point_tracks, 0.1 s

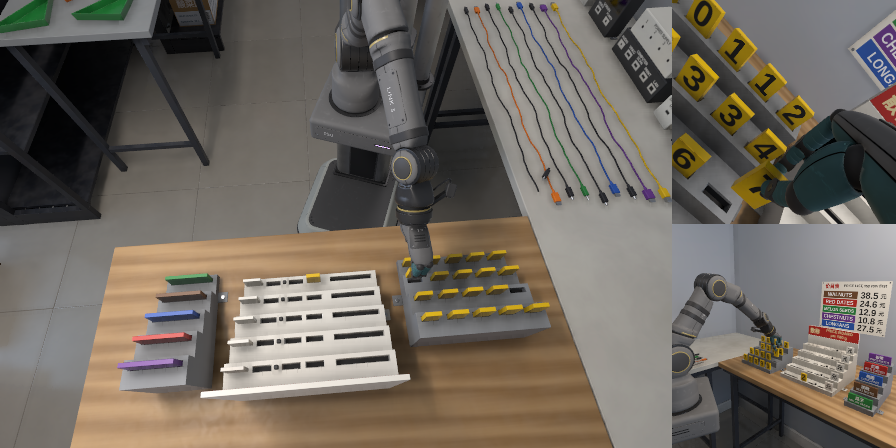R 160 89 716, 2 55 83, 8 83 -55, 0, tips 13 32 104, 13 48 105, 6 37 56. Base. Camera 1625, -1 -46 -89
0: (426.6, 236.3, 0.616)
1: (414.0, 263.2, 0.721)
2: (416.0, 272.2, 0.710)
3: (0.013, 0.032, 0.104)
4: (0.013, 0.048, 0.105)
5: (0.006, 0.037, 0.056)
base: (0.000, 0.000, 0.000)

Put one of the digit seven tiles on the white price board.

0: (395.1, 230.4, 0.598)
1: (386.9, 258.8, 0.703)
2: (388.5, 267.9, 0.692)
3: (0.014, 0.039, 0.102)
4: (0.014, 0.042, 0.103)
5: (0.006, 0.037, 0.054)
